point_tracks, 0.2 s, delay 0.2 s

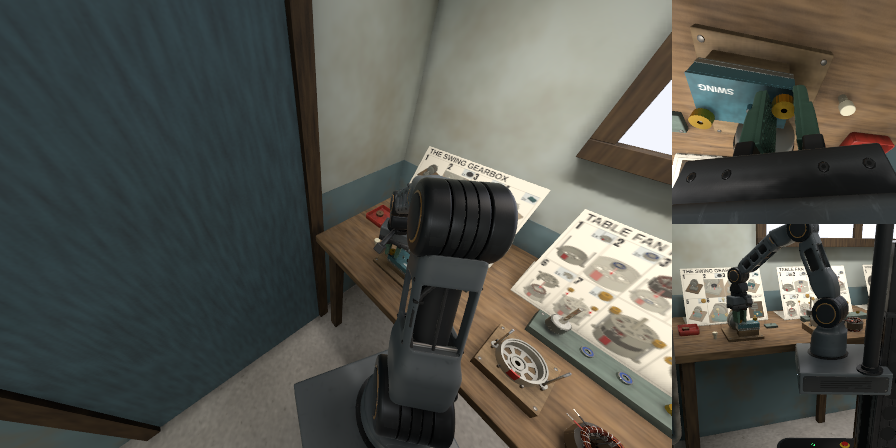R 187 85 730, 0 74 67, -85 -35 39, 20. Base. Camera 650, 0 -74 -68
0: (399.3, 221.9, 0.649)
1: (398.2, 251.6, 0.722)
2: (386.5, 246.8, 0.738)
base: (0.000, 0.000, 0.000)

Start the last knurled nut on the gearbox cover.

0: (399.1, 223.4, 0.653)
1: (393.8, 252.5, 0.727)
2: (390.3, 248.2, 0.741)
